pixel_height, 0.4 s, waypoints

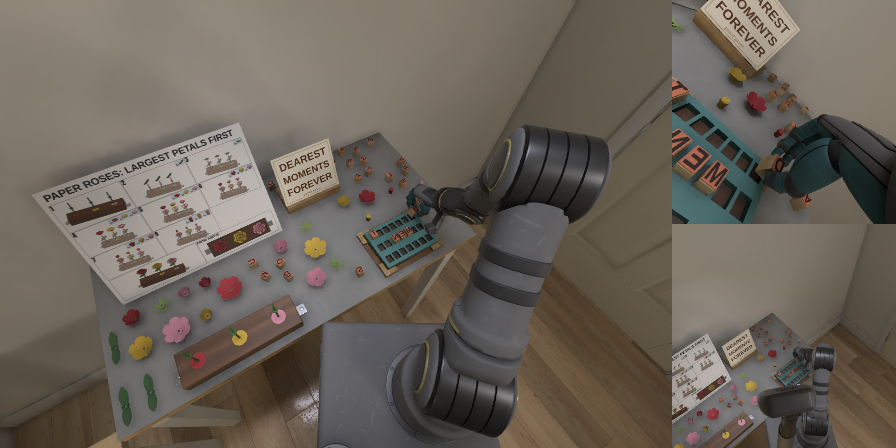R 212 677 483, -4 99 13, -44 -14 89, 15, tips 13 25 104, 20 52 105, 5 53 105. Base. Head 1 57. Camera 739, 0 84 54, 100 0 0

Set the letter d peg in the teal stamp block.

R414210052500500500485t502510497i499494498m500495498
